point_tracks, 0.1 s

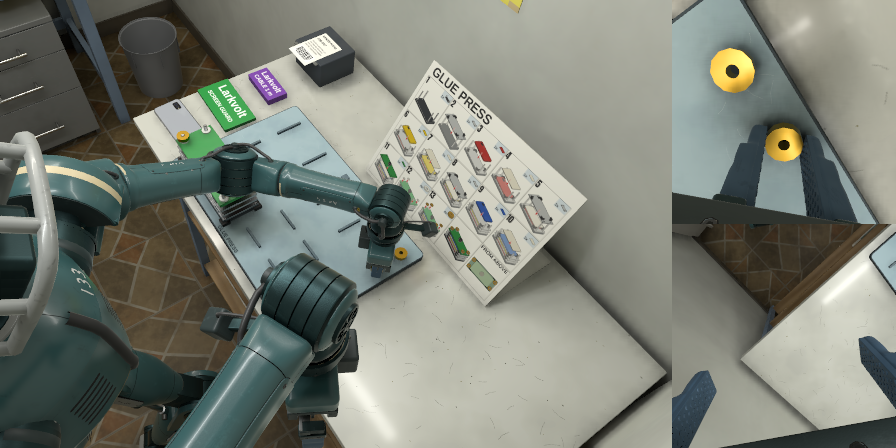R -29 175 623, -4 55 84, -7 -84 54, 110. L 86 84 1169, -4 55 83, -19 81 -55, 27. Base. Camera 1054, 4 -55 -84
0: (308.9, 342.3, 0.522)
1: (311.9, 445.6, 0.587)
2: (306.0, 327.6, 0.658)
10: (383.3, 232.3, 1.069)
11: (375.0, 273.8, 1.156)
12: (378.4, 254.3, 1.182)
base: (0.000, 0.000, 0.000)

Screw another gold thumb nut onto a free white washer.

10: (383.6, 231.1, 1.066)
11: (375.5, 271.5, 1.154)
12: (378.4, 254.7, 1.177)
